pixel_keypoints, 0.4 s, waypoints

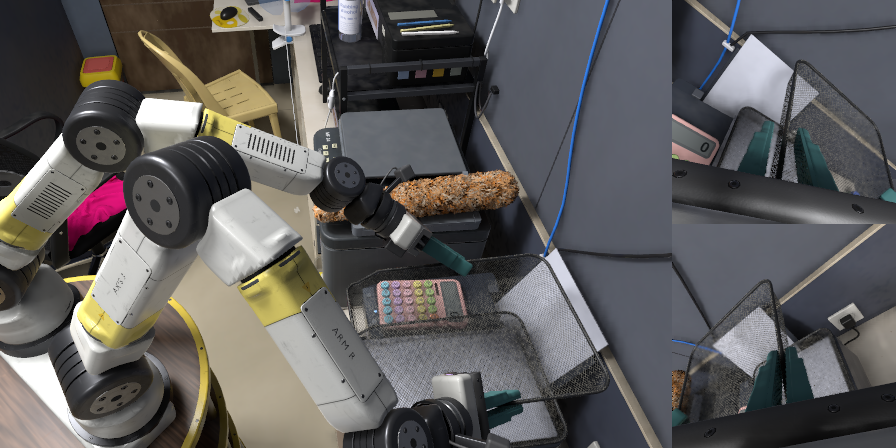R 248 254 733, 74 5 67, 11 97 -20, 8. L 217 70 904, 83 51 24, 11 27 -96, 26. Camera 1818, 0 -68 -74

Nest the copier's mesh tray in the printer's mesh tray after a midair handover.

R624789499670752498672774501 L568510502623564516619559488
